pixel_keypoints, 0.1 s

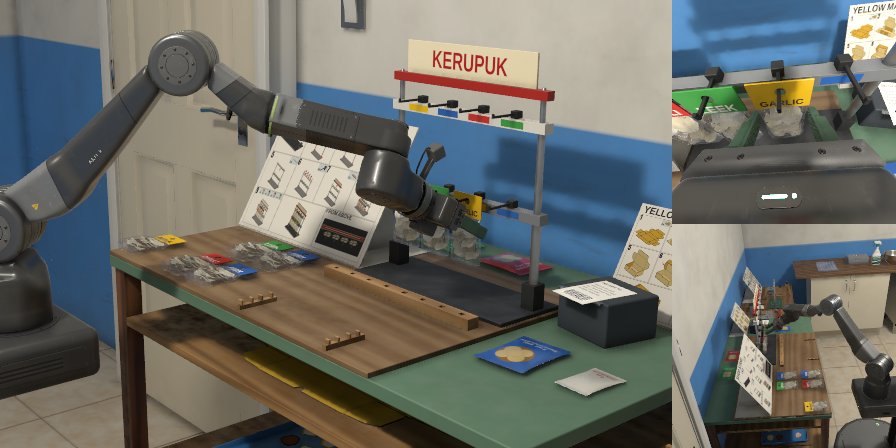R 226 6 1828, 67 35 65, 62 20 -75, 67. Base. Camera 617, 1 -97 -26

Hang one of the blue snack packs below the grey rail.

R577469494603498495638513495 B500500500
